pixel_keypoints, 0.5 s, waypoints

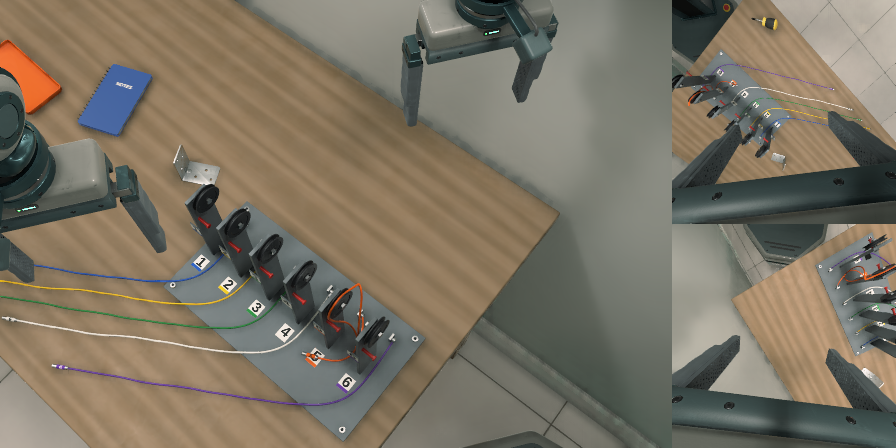R 158 -150 840, 4 42 90, -97 22 -6, 128. L -255 30 716, 4 42 90, -97 22 -6, 128. Camera 1041, -4 -42 -91

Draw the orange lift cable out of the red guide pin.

R539443544608541497497504562 L206465500185566501325519501
